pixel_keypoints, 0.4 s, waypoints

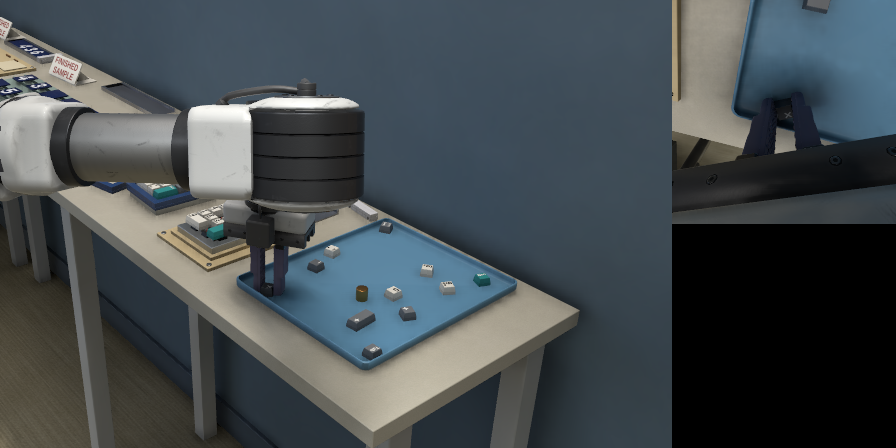R -90 80 1115, -4 89 45, 96 15 -23, 17. Base. Camera 593, 3 -89 -45

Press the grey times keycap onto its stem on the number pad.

R433443491421562491445568492 B500500500
